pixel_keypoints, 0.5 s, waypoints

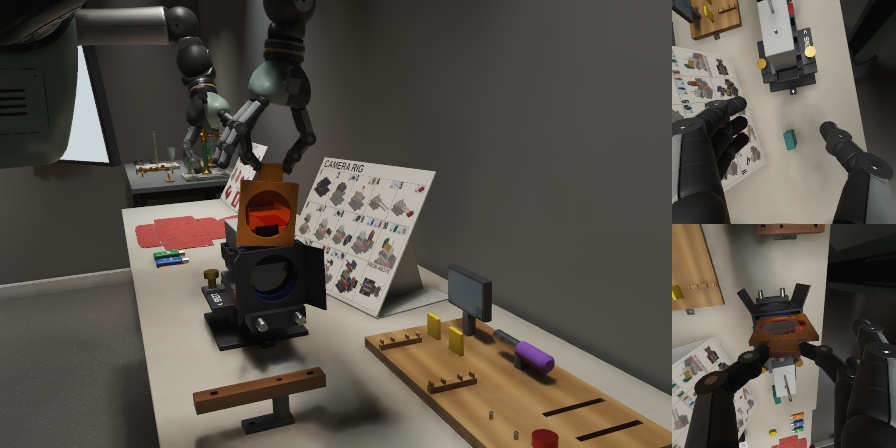R -96 -94 923, -12 98 17, -93 -6 -36, 28, tips 0 -23 144, 23 77 145, 0 22 146, -23 78 145. L -239 -132 1268, 28 93 -22, -96 27 -6, 80, tips 0 49 145, 23 -48 147, 0 -48 147, -23 -48 147. Base. Camera 406, -5 -98 -21

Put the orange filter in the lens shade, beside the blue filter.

R448289497450411495429408500t500540476i500500500m500443455r500500500 L371327500359414500408393500t500501500i500500500m500500500r500500500 B500500500
